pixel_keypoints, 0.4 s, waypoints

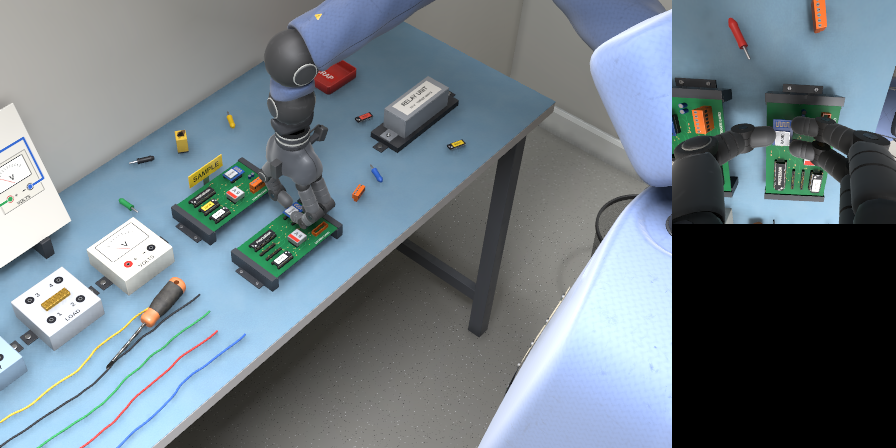R -75 -24 1826, -1 67 74, 74 51 -45, 16, tips 0 -21 158, 15 17 160, -15 17 160. Base. Camera 1373, 1 -68 -74

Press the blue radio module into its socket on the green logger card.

R457413502454478500462487504t500502499i500498499m500499500
